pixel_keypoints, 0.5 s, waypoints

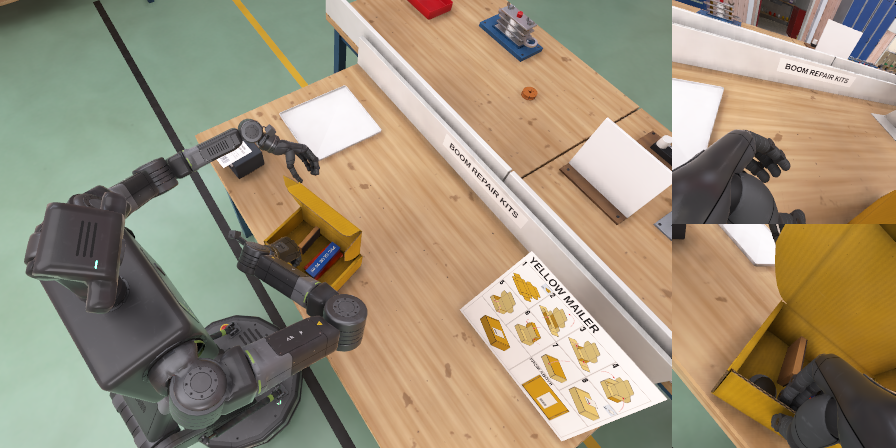R -159 107 1299, -3 48 87, 67 -64 38, 0, tips 14 39 124, 20 50 123, 3 51 124, -13 51 121, -28 51 109. L -90 -155 1346, 40 89 22, -79 46 -41, 46, tips 15 -17 124, 21 -77 125, 5 -77 125, -13 -78 122, -28 -79 110. Base. Camera 2060, 1 -46 -89

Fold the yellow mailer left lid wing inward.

R445526506446556506451549506t507540476i499482490m502490494r501494497l501498499 L447383492457441493473427495t500500500i500500500l500500500 B500500500
